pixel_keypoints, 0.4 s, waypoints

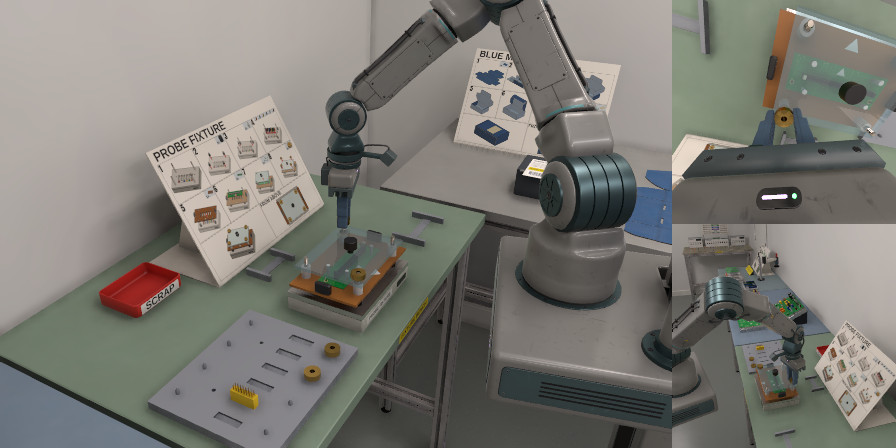R 16 -12 1273, -1 88 48, -16 47 -87, 25. Base. Camera 725, 0 -88 -48

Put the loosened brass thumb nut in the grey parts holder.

R507394483508470481503484486 B500500500
